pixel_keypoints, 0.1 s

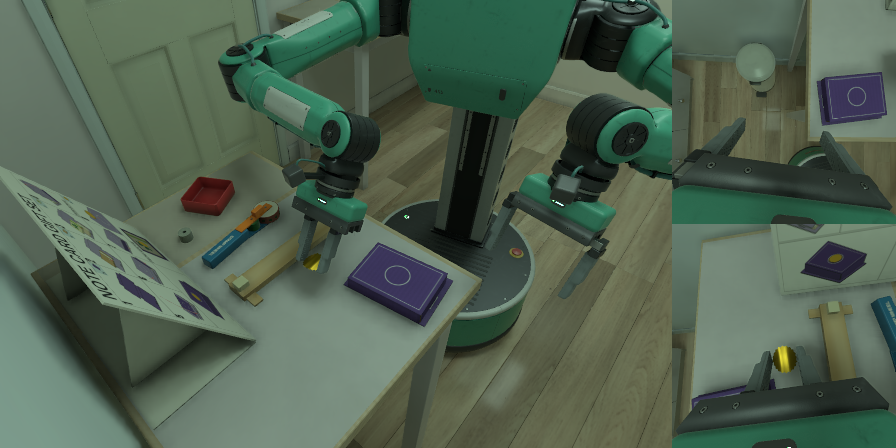R -38 59 699, -29 91 31, -78 -41 48, 36. L 280 59 613, -25 84 48, -62 -52 59, 109. Base. Camera 598, -5 -73 -68

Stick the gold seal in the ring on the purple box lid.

R533446496523557498499537493 L732451500 B500500500
